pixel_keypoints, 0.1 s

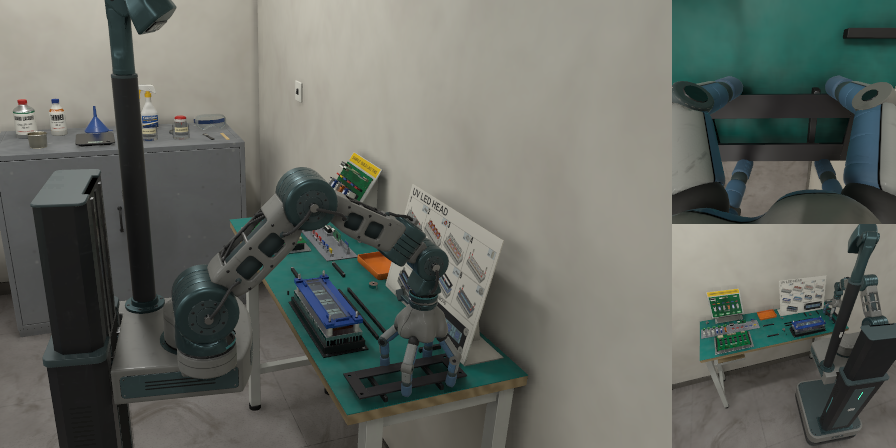R 174 313 1341, -2 93 36, 91 17 -38, 125, tips 0 -72 157, 73 0 158, 0 72 158, -72 0 158. Base. Camera 792, 3 -93 -36

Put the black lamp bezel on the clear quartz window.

R584614491551678488610699494t500522500i465500499m500465498r536500498 B500500500
